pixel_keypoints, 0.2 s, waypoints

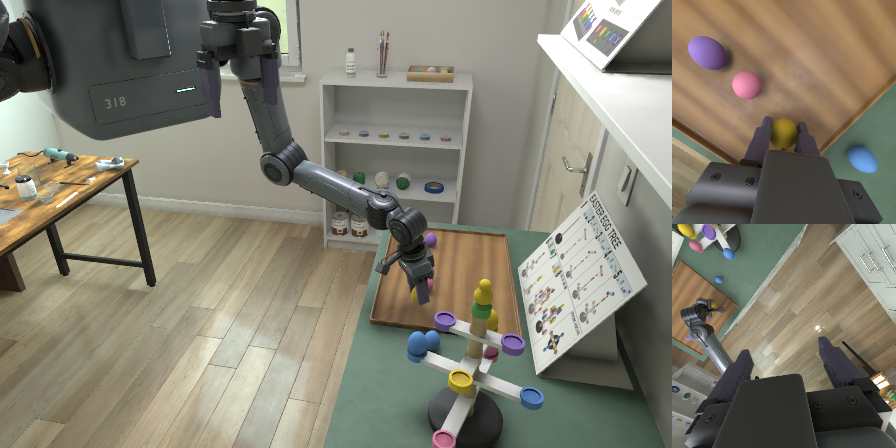R -149 -194 808, 1 88 48, -76 32 -56, 94. L 210 177 1275, 21 83 52, 31 45 -84, 35. Base. Camera 816, -1 -88 -48

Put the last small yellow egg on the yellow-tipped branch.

R399198500 L574536479585601485578587476 B500500500
